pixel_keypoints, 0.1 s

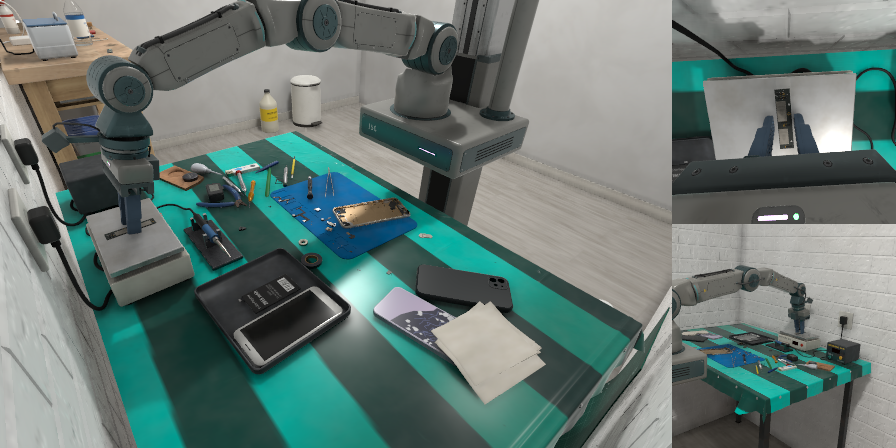R -349 -4 641, -18 88 45, -64 -45 62, 25. Camera 455, 1 -82 -57

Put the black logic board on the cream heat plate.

R288383487297494491291478487
